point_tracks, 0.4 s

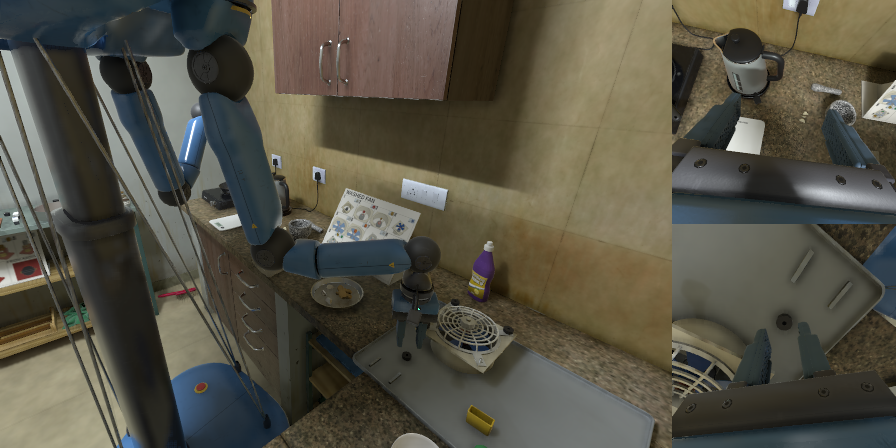R 170 268 725, -2 92 38, -99 -6 8, 33. L -377 -298 1304, 51 48 71, 67 30 -68, 94. Base. Camera 1326, 3 -92 -39
0: (414.6, 295.6, 0.679)
1: (420.0, 339.8, 0.723)
2: (396.7, 337.8, 0.727)
10: (222.5, 131.7, 1.218)
11: (251.2, 153.6, 1.265)
12: (238.4, 149.6, 1.342)
base: (0.000, 0.000, 0.000)

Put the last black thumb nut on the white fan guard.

0: (413.6, 301.4, 0.684)
1: (418.9, 344.5, 0.729)
2: (396.0, 343.3, 0.731)
10: (222.5, 131.7, 1.218)
11: (251.2, 153.6, 1.265)
12: (238.4, 149.6, 1.343)
